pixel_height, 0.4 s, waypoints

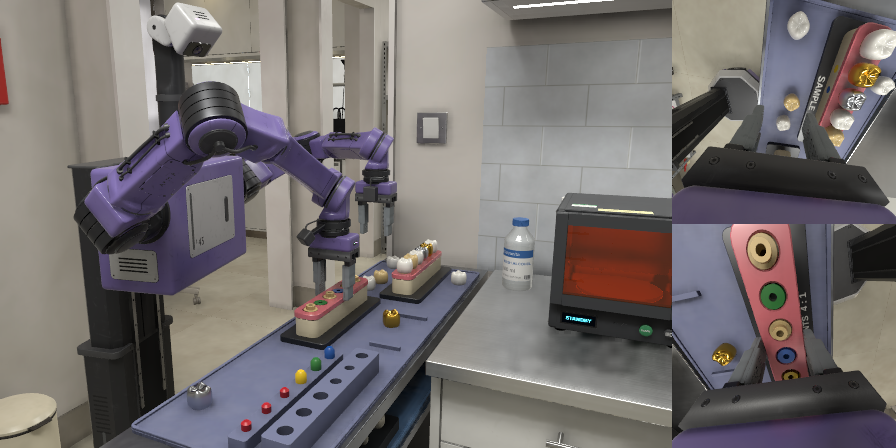R -7 374 1092, 0 100 0, -89 0 45, 54. L 98 307 1369, 0 100 0, 89 0 -45, 55. Base. Camera 445, 0 21 98, 100 1 0

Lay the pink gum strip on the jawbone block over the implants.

R333291069500500500515
